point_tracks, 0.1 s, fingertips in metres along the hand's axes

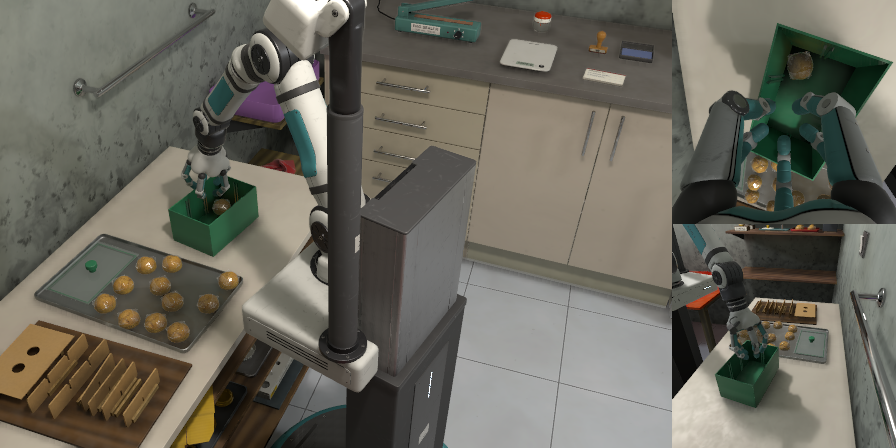R -343 -102 1877, -19 59 78, 36 78 -51, 42, tips 0 -30 147, 28 -9 146, 17 24 147, -17 23 147, -27 -9 147. Base. Camera 1223, 0 -79 -62
0: (208.0, 154.3, 1.783)
1: (202.7, 175.7, 1.893)
2: (209.1, 193.5, 1.861)
3 thumb: (0.000, -0.030, 0.147)
4 index: (0.028, -0.009, 0.146)
5 middle: (0.017, 0.024, 0.147)
6 ring: (-0.017, 0.023, 0.147)
7 little: (-0.027, -0.009, 0.147)
base: (0.000, 0.000, 0.000)

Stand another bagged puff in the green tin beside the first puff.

0: (195.6, 159.9, 1.753)
1: (193.7, 182.1, 1.866)
2: (198.5, 203.8, 1.819)
3 thumb: (0.000, -0.037, 0.147)
4 index: (0.035, -0.011, 0.146)
5 middle: (0.021, 0.029, 0.147)
6 ring: (-0.022, 0.029, 0.147)
7 little: (-0.034, -0.011, 0.147)
